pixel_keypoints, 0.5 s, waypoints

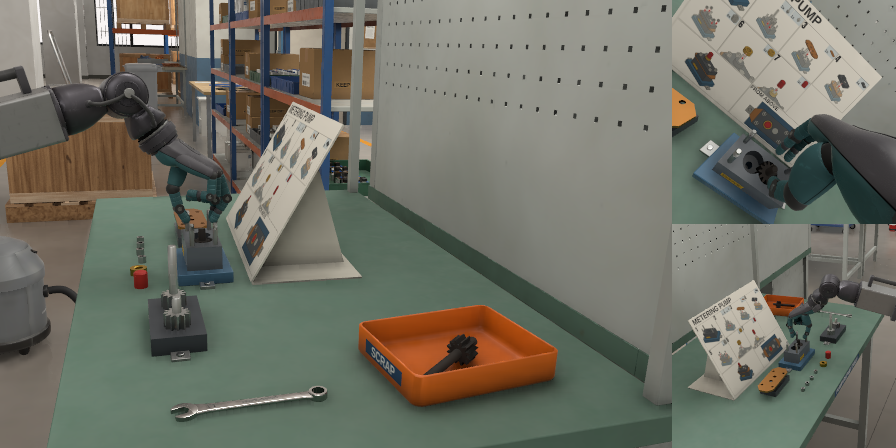R -231 -15 1120, -2 96 26, 96 -6 28, 30, tips 15 25 122, 24 70 123, 6 70 123, -8 31 79, -18 32 70. Base. Camera 388, 3 -96 -26

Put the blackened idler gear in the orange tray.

R362384501352489501379488500t500500500m500501501r500500500l500500501 B500500500
